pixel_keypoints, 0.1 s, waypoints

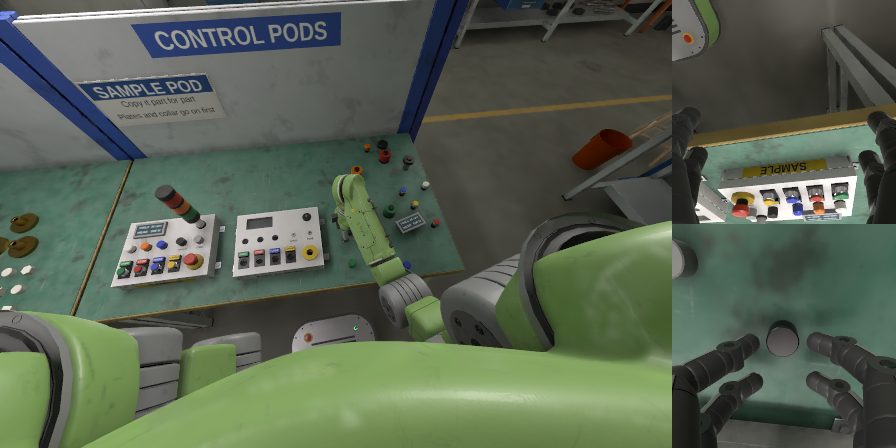R 36 26 824, 0 47 88, 31 84 -45, 37, tips 18 -26 146, 18 26 146, -18 27 146, -18 -26 146. L -587 343 545, 3 16 99, -99 -9 5, 126, tips 18 74 147, 18 -74 147, -18 -74 147, -18 74 147. Base. Head -10 62. Camera 767, 0 -47 -88

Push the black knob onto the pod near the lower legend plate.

R510486508505498510511522504t500499500i500499500m500500500r500501500 L192751500232703500288714500 B501500500 E502499
